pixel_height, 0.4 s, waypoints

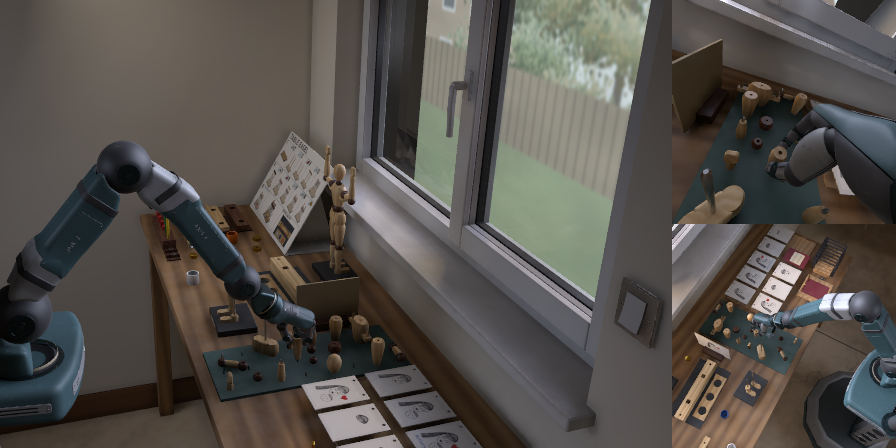R -52 939 1540, 1 94 34, 100 -1 -1, 9, tips 15 28 124, 16 62 125, 7 44 66. Base. Camera 1004, 1 39 92, 100 -4 0

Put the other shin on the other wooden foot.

R285306135500500500491t501513496i502489496m500500497
